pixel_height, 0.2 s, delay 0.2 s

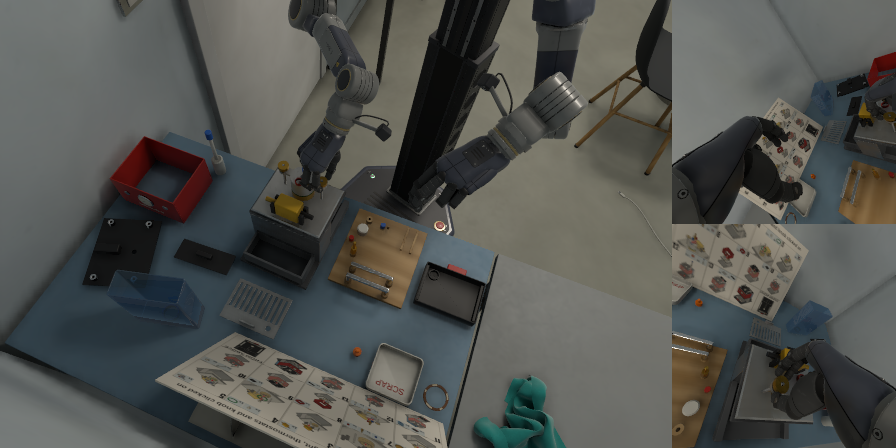R -2 845 575, 0 100 0, -68 0 -73, 23, tips 15 27 124, 25 64 126, 6 67 125, -10 43 56, -22 41 51. L 197 655 417, -23 97 -12, 85 26 45, 64, tips 15 -7 125, 24 -86 126, 7 -86 126, -10 -41 66, -21 -39 59. Base. Camera 1068, 3 88 48, 100 -4 0

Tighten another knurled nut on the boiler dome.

R321180222500470500506t500498500i499505500m500502500r500498507l500498506 L433196414t500500500i500500500m500499500r500500499l500500500 B500500500
